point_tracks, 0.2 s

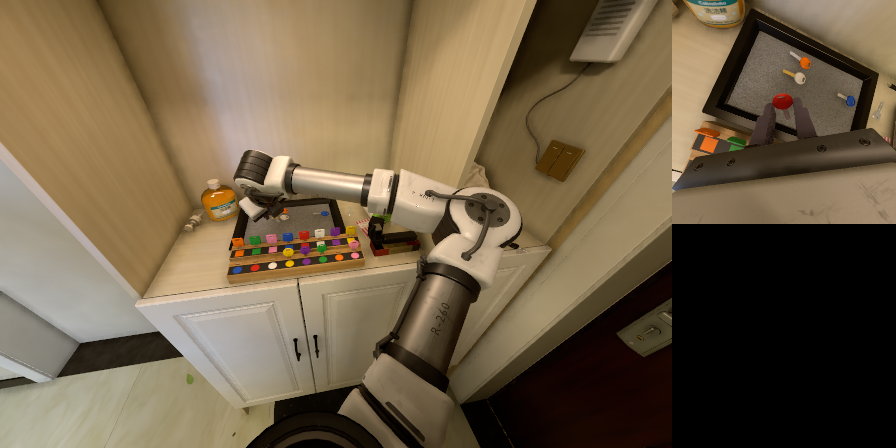R -180 -35 620, -16 26 95, 72 -63 29, 25. Base. Head -12 38. Camera 458, 0 -79 -61
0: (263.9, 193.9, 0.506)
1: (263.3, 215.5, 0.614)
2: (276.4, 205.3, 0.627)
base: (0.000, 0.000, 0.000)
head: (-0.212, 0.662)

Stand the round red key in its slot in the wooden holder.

0: (258.2, 203.1, 0.480)
1: (261.1, 215.4, 0.594)
2: (267.8, 211.3, 0.599)
head: (-0.213, 0.662)
